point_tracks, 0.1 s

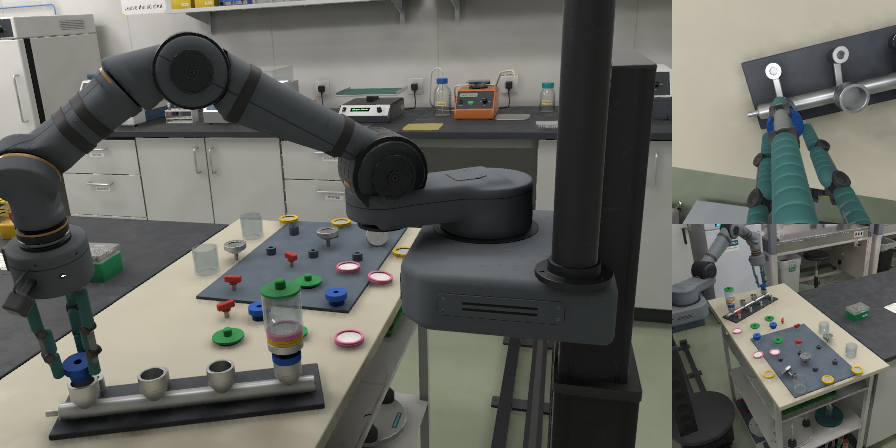R -372 196 939, 3 88 47, 80 -30 52, 41. Base. Camera 564, -6 -95 -31
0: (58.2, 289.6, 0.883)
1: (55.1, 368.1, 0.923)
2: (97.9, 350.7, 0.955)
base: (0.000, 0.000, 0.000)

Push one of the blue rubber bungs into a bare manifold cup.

0: (57.9, 292.9, 0.885)
1: (58.1, 369.9, 0.928)
2: (95.8, 354.2, 0.956)
